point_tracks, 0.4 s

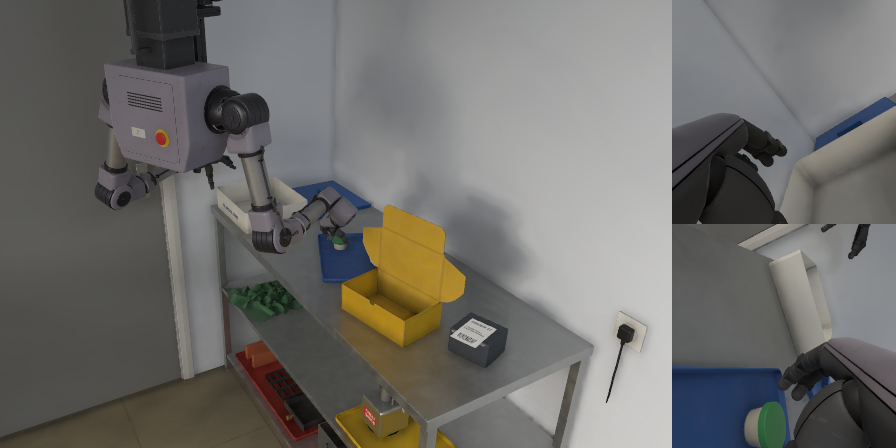R 4 46 2118, 32 58 75, -70 -39 60, 75, tips 15 2 124, 25 92 126, 5 92 125, -11 40 66, -27 38 59. L -444 -186 2346, 32 63 70, -60 71 -36, 96, tips 15 12 123, 26 -105 124, 5 -106 125, -16 -106 122, -40 -102 103. Base. Camera 1876, 2 -90 -43
0: (324.7, 216.0, 2.028)
1: (345.7, 241.4, 2.090)
2: (326.7, 230.7, 2.146)
3: (0.015, 0.002, 0.124)
4: (0.025, 0.092, 0.126)
5: (0.005, 0.092, 0.125)
6: (-0.011, 0.040, 0.066)
7: (-0.027, 0.038, 0.059)
10: (206.6, 153.3, 2.261)
11: (211.1, 185.6, 2.325)
12: (231.0, 165.3, 2.367)
13: (0.015, 0.012, 0.123)
14: (0.026, -0.105, 0.124)
15: (0.005, -0.106, 0.125)
16: (-0.016, -0.106, 0.122)
17: (-0.040, -0.102, 0.103)
base: (0.000, 0.000, 0.000)

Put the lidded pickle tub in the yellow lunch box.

0: (325.1, 215.7, 2.037)
1: (346.0, 241.0, 2.099)
2: (326.9, 230.5, 2.155)
4: (0.024, 0.092, 0.126)
5: (0.005, 0.091, 0.125)
10: (206.5, 153.4, 2.262)
11: (211.1, 185.6, 2.325)
12: (231.0, 165.3, 2.367)
